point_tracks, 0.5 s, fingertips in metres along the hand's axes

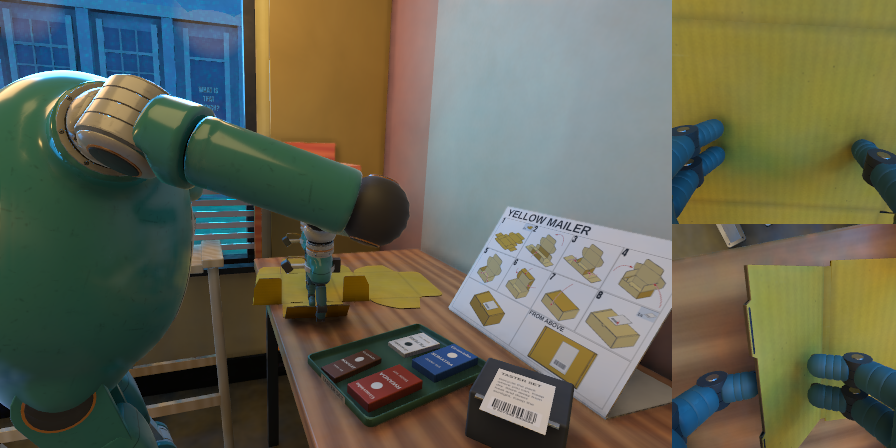R -41 202 863, -4 95 31, -15 -31 94, 31, tips 0 -24 129, 12 24 130, -12 24 130. L -74 162 1125, -1 98 19, -15 -19 97, 98, tips 0 61 145, 12 -54 146, -12 -54 147. Base. Camera 401, 3 -98 -20
0: (318.5, 263.2, 0.826)
1: (318.5, 317.5, 0.840)
2: (316.0, 305.7, 0.887)
3 thumb: (0.000, -0.024, 0.129)
4 index: (0.012, 0.024, 0.130)
5 middle: (-0.012, 0.024, 0.130)
10: (310.0, 238.0, 1.102)
11: (308.4, 271.2, 1.182)
12: (311.9, 284.2, 1.067)
13 thumb: (0.000, 0.061, 0.145)
14 index: (0.012, -0.054, 0.146)
15 middle: (-0.012, -0.054, 0.147)
base: (0.000, 0.000, 0.000)

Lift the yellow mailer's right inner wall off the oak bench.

0: (319.0, 263.5, 0.827)
1: (318.5, 316.3, 0.846)
2: (316.6, 307.3, 0.882)
3 thumb: (0.000, -0.019, 0.130)
4 index: (0.012, 0.016, 0.131)
5 middle: (-0.012, 0.016, 0.131)
10: (309.0, 243.7, 1.103)
11: (307.0, 276.5, 1.181)
12: (310.4, 289.9, 1.070)
13 thumb: (0.000, 0.055, 0.145)
14 index: (0.012, -0.056, 0.147)
15 middle: (-0.012, -0.056, 0.147)
base: (0.000, 0.000, 0.001)
